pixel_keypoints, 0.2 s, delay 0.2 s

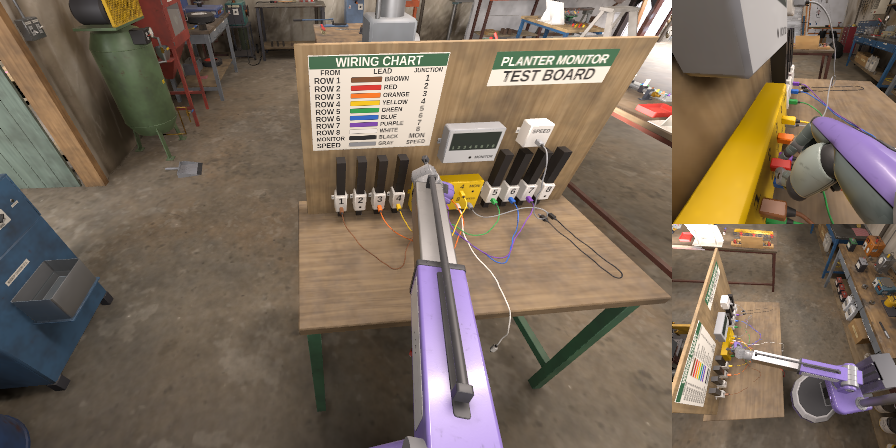R 390 -114 1176, -3 20 98, 99 12 1, 0, tips 12 42 121, 15 65 123, 7 33 70, -8 28 64, -17 31 56. Base. Camera 1692, 0 -74 -67

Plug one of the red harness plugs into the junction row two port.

R610440504595453504600454504t511530483i507463484m500500500r500500499l500500501 B500500500
